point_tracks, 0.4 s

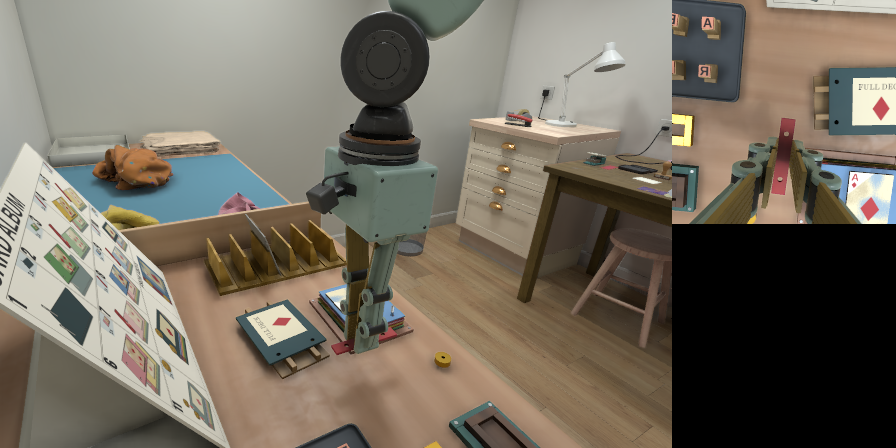R 35 144 532, -5 92 39, -44 -37 82, 16. Base. Camera 1218, 3 -92 -40
0: (368.2, 249.9, 0.484)
1: (367.6, 336.4, 0.517)
2: (354.4, 320.6, 0.546)
base: (0.000, 0.000, 0.000)

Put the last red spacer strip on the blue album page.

0: (382.5, 219.5, 0.548)
1: (381.6, 297.6, 0.582)
2: (369.4, 286.4, 0.608)
